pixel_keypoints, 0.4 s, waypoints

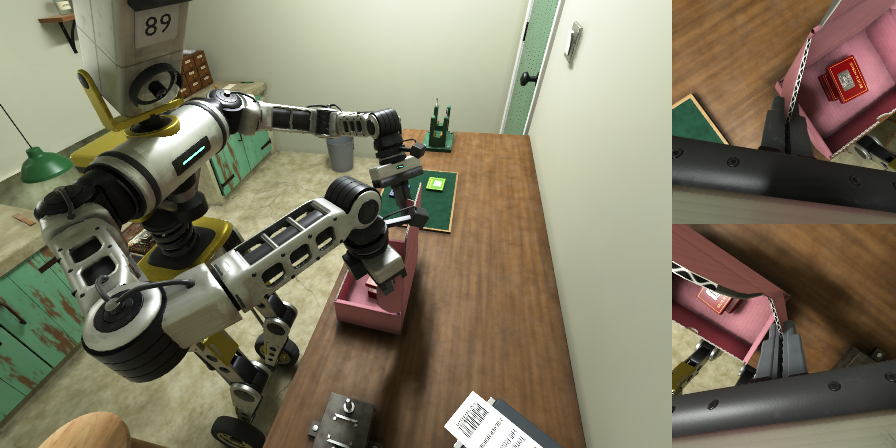R 88 109 601, 31 66 68, 44 53 -72, 2. L 167 -30 803, 29 94 18, -90 33 -27, 2. Camera 639, -9 -77 -63

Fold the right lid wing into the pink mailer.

R525511541544575518545585523 L542417478561488490565483492
